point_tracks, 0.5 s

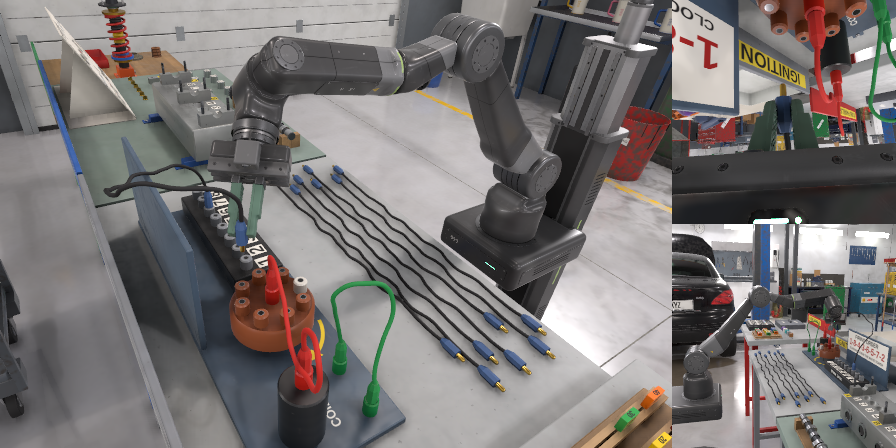R -130 6 630, -8 96 -27, 100 8 1, 14. Base. Camera 590, 6 -82 -57
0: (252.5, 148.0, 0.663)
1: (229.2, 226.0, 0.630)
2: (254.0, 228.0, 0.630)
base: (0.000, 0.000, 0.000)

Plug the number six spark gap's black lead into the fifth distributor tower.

0: (251.1, 194.0, 0.685)
1: (233.2, 272.0, 0.652)
2: (247.3, 273.2, 0.652)
